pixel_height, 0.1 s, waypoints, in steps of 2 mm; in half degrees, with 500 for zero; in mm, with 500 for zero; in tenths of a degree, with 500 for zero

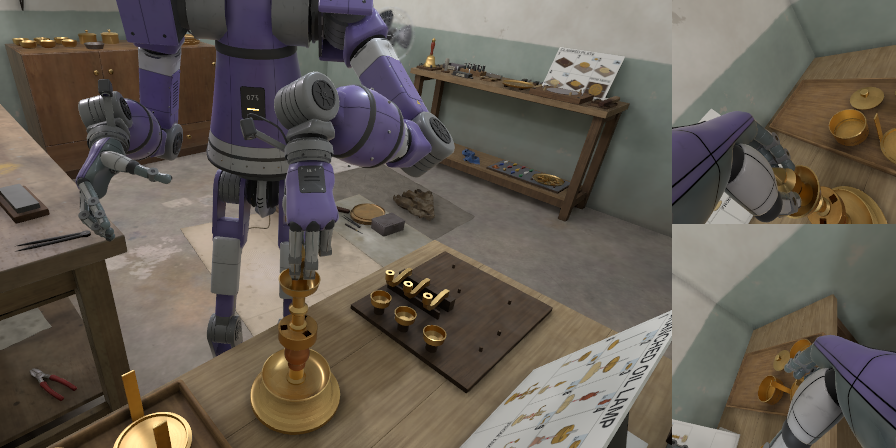R -291 321 614, 84 29 -46, -54 35 -76, 96, tips 15 -12 123, 21 106 124, 4 106 125, -13 107 122. L -26 347 505, 0 100 0, -18 0 98, 21, tips 15 -28 124, 24 -64 125, 6 -64 124, -10 -40 61. Base. Camera 1365, 3 49 87, 100 -7 0

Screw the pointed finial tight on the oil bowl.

R135200522t500500500 L298262509501597500484t500490498i499505499m500502500r500500497 B500500500
